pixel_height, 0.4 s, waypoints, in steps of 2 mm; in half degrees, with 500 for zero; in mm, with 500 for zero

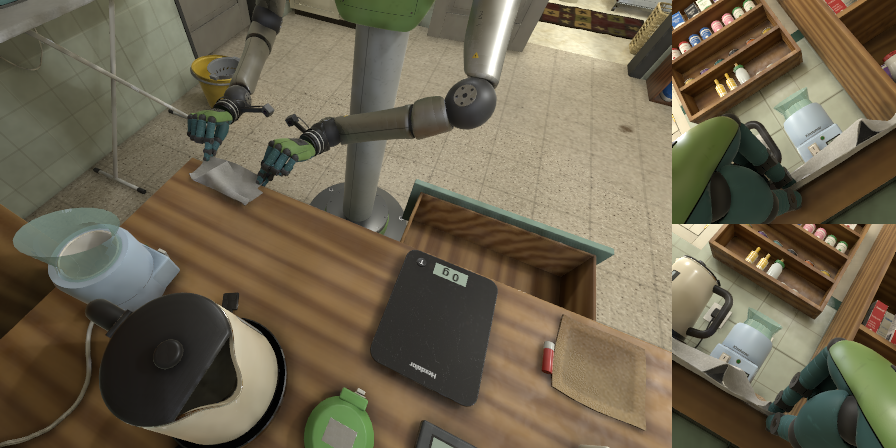R -292 519 531, -18 47 -86, -13 -88 -45, 0, tips 15 40 125, 19 51 126, 7 45 63, -11 43 56, -22 42 51. L -152 523 462, -55 48 -68, 29 88 38, 0, tips 14 -40 126, 16 -53 126, 7 -43 75, -10 -41 66, -22 -39 60. Camera 1388, 2 83 55, 100 -2 0

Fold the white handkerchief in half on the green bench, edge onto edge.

R205152438502500500500t501514495i501488495m500500500r500500500l500500500 L261177436501500499500t502485494i503515494m500500496r500500497l501500497
